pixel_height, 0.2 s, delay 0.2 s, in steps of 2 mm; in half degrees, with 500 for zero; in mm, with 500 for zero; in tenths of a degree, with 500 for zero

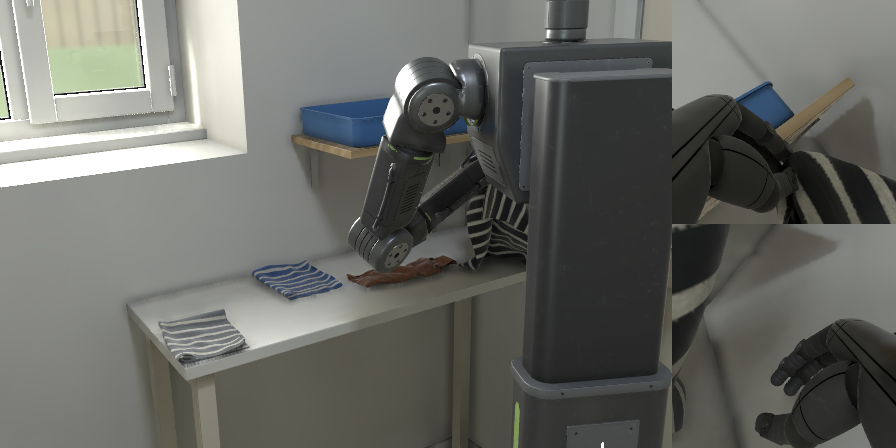R 509 507 1639, -1 84 54, 0 -54 84, 24, tips 13 21 105, 18 57 106, 3 58 105, -11 58 102, -23 60 92. L 340 336 1607, 12 62 78, -10 78 -61, 0, tips 13 -37 102, 17 -49 105, 3 -48 105, -11 -43 102, -23 -44 92. Base. Camera 1420, -1 29 96, 100 3 0

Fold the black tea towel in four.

R556224456507498500501t499500500i500500500m500499500r500500500l500500500 L493133570517491498501t502486494i500511496m501505498r500499500l500500500
